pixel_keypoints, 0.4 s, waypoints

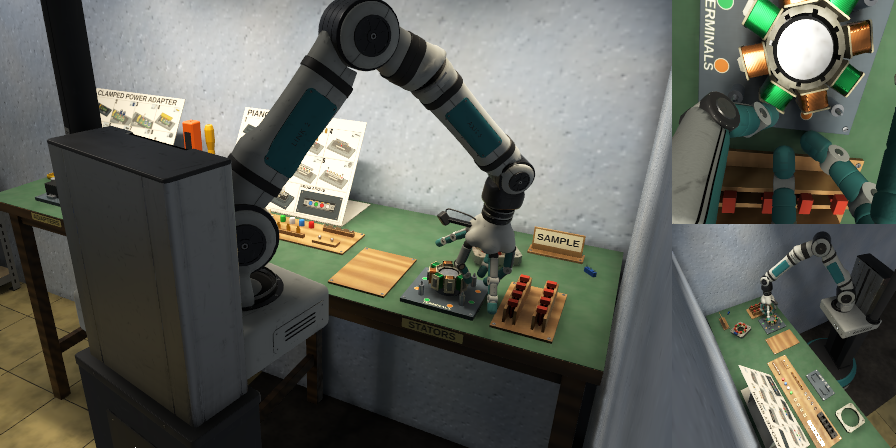R 299 110 1198, -11 83 55, 95 -9 31, 26, tips 0 -20 147, 111 -36 130, 13 18 146, -12 17 147, -113 -37 129. Base. Camera 644, 0 -92 -40

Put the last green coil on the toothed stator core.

R654505499629576498651573500t500495500i501500499m502502500r498503500l500500500 B500500500
